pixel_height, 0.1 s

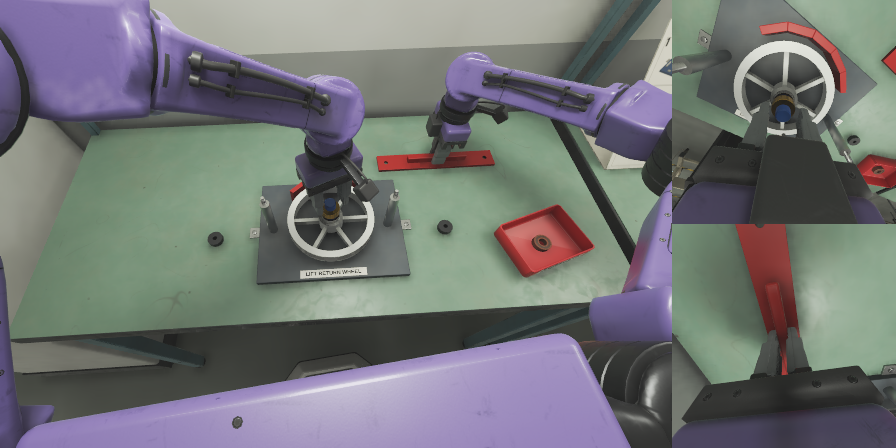R 240 575 504, 0 100 0, 7 0 -100, 13. L -11 487 319, 0 100 0, 90 0 44, 40. Base. Head -9 61. Camera 597, 0 87 48, 100 0 0

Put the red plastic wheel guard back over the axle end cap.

R437153030500500500487 L329198117500500500500 B500500500
